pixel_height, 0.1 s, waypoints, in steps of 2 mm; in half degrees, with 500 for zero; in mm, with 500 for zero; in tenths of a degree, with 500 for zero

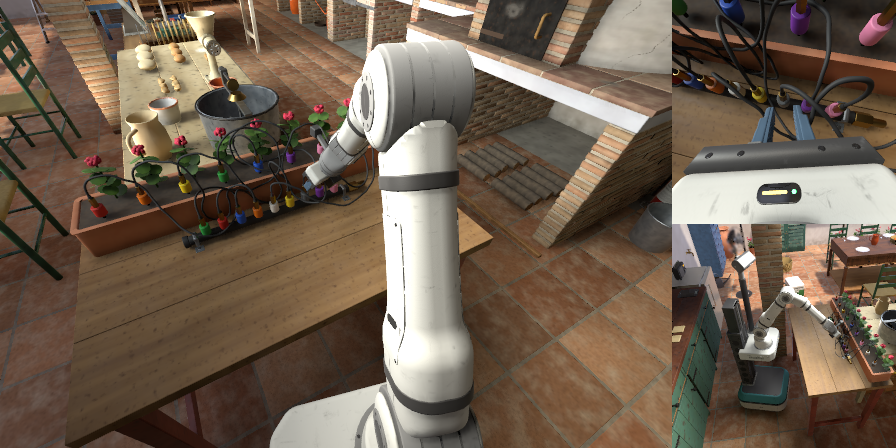R -66 533 690, -42 80 42, 71 0 70, 26. Base. Camera 1446, 0 71 70, 100 0 0

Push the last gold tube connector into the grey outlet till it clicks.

R321181475500499500500 B500500500
